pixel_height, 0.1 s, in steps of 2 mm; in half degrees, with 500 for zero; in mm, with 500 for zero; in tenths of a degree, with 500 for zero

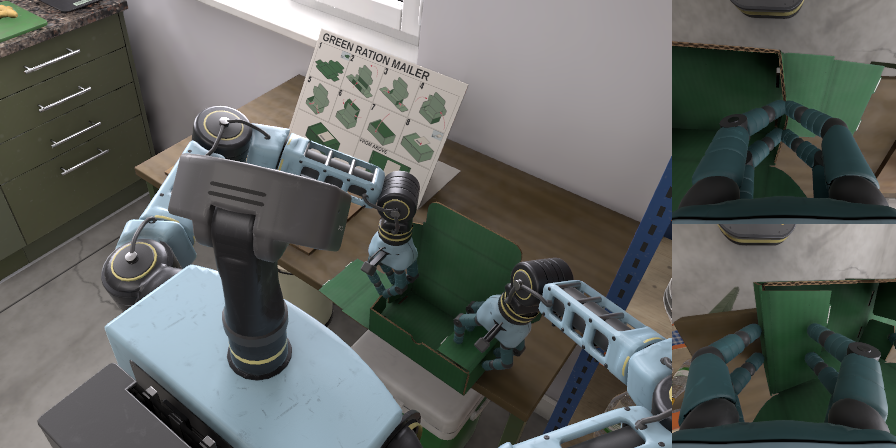R 261 886 658, -22 96 20, -71 -29 64, 47, tips 19 -31 131, 19 32 131, -19 33 131, -19 -31 131. L 114 889 797, 1 100 0, -78 0 62, 0, tips 18 5 130, 19 -4 130, -19 -7 131, -19 3 129. Base. Camera 1815, 1 68 74, 100 -1 0

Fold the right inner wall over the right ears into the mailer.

R478345461490500490501t500500500i500500501m500498500r500500500 L389287459500500500500t501496498i500507497m500510496r500495498 B500500500
